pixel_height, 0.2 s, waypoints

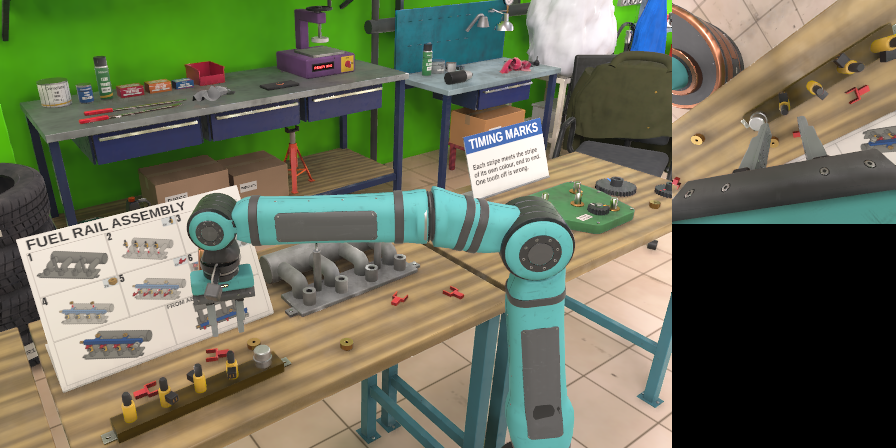R -218 674 933, 0 100 0, -97 0 -25, 38. Base. Camera 816, -1 44 90, 100 2 0

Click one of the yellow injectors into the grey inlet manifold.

R227328136500500500500 B500500500
